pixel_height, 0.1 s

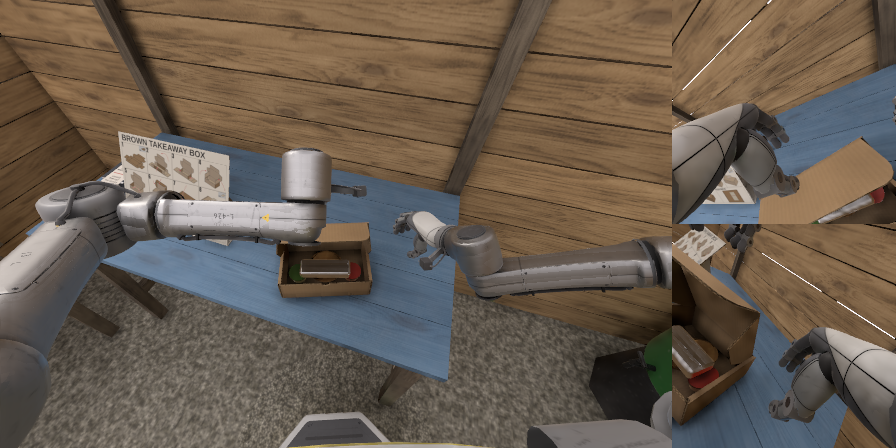R 183 595 439, -16 96 22, -29 -26 92, 54, tips 13 16 134, 24 86 136, 7 86 135, -11 86 131. L -36 470 454, -1 100 9, 5 9 -100, 54, tips 13 -16 134, 25 -86 135, 6 -86 135, -12 -86 132. Base. Camera 763, 0 76 64, 100 0 0

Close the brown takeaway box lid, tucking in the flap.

R404241168500500500499t500500500i500500500r500500500 L321210282503501500501t500500500i499500500m500501500r500500500 B500500500
